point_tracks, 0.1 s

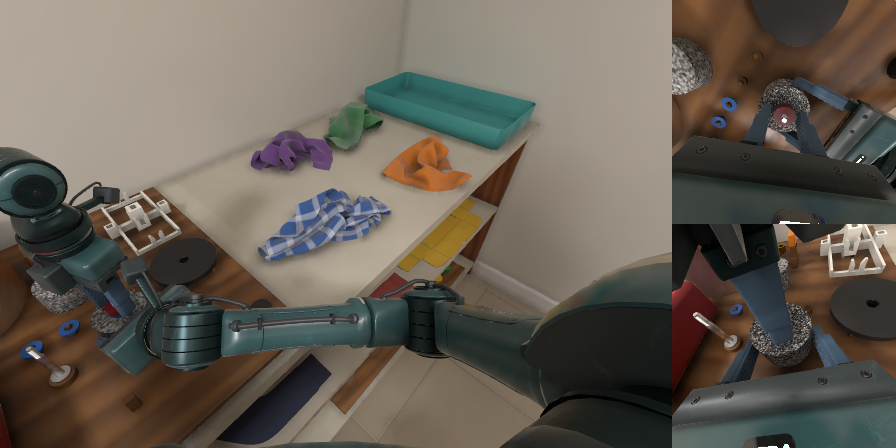R -314 149 489, -76 13 64, 47 -58 66, 73. L -326 114 467, 0 75 66, 94 21 -25, 36. Base. Camera 1329, 0 -75 -66
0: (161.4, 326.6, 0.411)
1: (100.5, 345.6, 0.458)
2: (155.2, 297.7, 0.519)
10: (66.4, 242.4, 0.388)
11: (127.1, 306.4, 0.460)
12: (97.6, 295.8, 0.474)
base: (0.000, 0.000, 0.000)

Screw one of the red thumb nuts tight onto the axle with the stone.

0: (161.5, 326.4, 0.412)
1: (103.9, 342.5, 0.461)
2: (152.8, 299.8, 0.517)
10: (66.5, 242.5, 0.388)
11: (130.1, 305.6, 0.461)
12: (94.9, 296.7, 0.473)
